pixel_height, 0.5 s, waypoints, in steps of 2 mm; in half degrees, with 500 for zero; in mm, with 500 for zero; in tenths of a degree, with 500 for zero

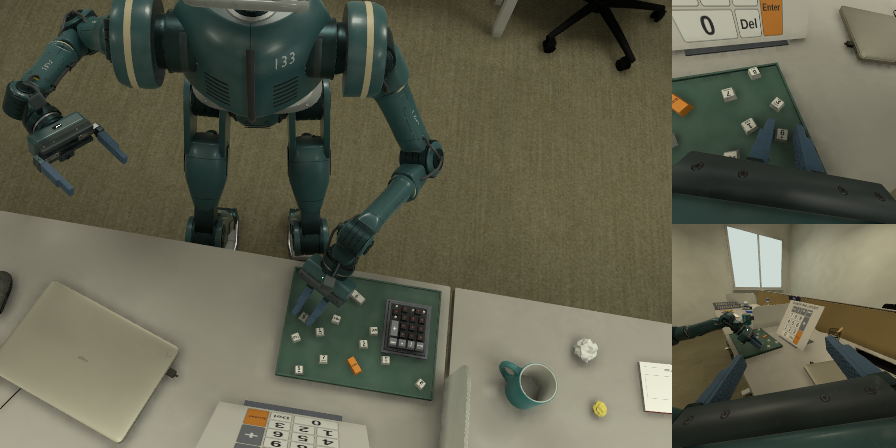R -350 1101 599, 74 7 -67, -64 -25 -73, 110. L 54 1333 407, -44 71 -55, -78 0 62, 27. Base. Camera 2117, 8 90 42, 100 -9 0

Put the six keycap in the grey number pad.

R094171508 L304313392500500500483 B500500500
